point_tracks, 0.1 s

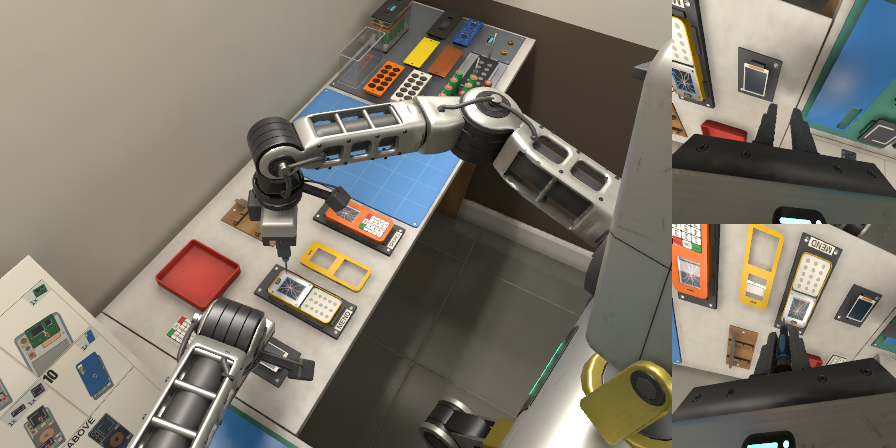R -82 31 795, -3 61 80, 2 80 -61, 16. L -138 209 716, -13 45 88, -47 75 -46, 20. Base. Camera 759, 3 -61 -79
0: (278.7, 193.3, 0.699)
1: (283.9, 233.7, 0.806)
2: (282.8, 252.2, 0.784)
10: (234.5, 350.3, 0.610)
11: (230.0, 382.4, 0.706)
12: (245.8, 357.4, 0.725)
base: (0.000, 0.000, 0.000)

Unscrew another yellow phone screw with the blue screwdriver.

0: (279.2, 191.5, 0.698)
1: (284.9, 236.7, 0.799)
2: (281.7, 246.8, 0.786)
10: (234.5, 350.2, 0.610)
11: (230.0, 382.4, 0.706)
12: (245.8, 357.4, 0.725)
